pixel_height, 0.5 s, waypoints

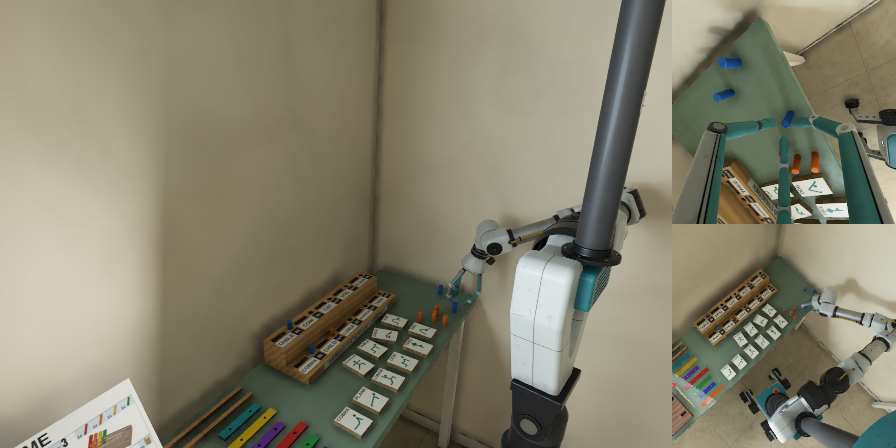R 437 791 1324, -25 95 16, -9 15 -99, 27, tips 0 -20 199, 17 10 199, -17 10 199. Base. Camera 847, 0 35 94, 100 0 0

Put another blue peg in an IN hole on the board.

R454302039500500500485t500508500i493496500m507496500 B500500500
